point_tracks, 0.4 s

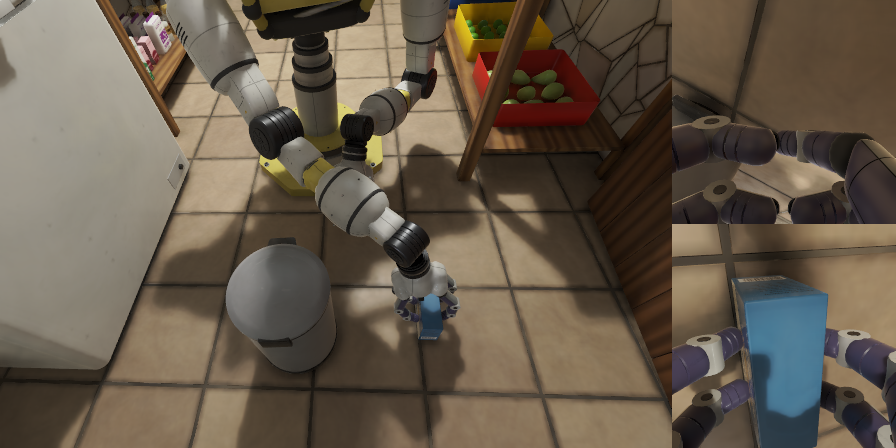R 294 259 1016, 37 63 68, 92 -17 -34, 57, tips 29 -50 234, 29 32 233, -29 35 233, -29 -48 234. L 38 6 1162, -9 94 33, 91 -6 42, 0, tips 0 0 234, 29 -18 173, -29 -18 173, -29 18 173. Camera 1072, -5 -58 -82
0: (422.0, 287.0, 0.934)
1: (416.8, 306.9, 1.030)
2: (441.9, 304.9, 1.003)
3: (0.029, -0.050, 0.234)
4: (0.029, 0.032, 0.233)
5: (-0.029, 0.035, 0.233)
6: (-0.029, -0.048, 0.234)
10: (349.2, 192.0, 1.122)
11: (348.2, 224.4, 1.166)
12: (343.2, 224.7, 1.158)
13: (0.000, 0.000, 0.234)
14: (0.029, -0.018, 0.173)
15: (-0.029, -0.018, 0.173)
16: (-0.029, 0.018, 0.173)

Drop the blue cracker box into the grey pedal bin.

0: (419.6, 275.5, 0.901)
1: (417.1, 297.0, 0.993)
2: (438.1, 295.3, 0.971)
3: (0.029, -0.032, 0.229)
4: (0.029, 0.008, 0.225)
5: (-0.029, 0.009, 0.225)
6: (-0.029, -0.020, 0.227)
14: (0.029, -0.019, 0.173)
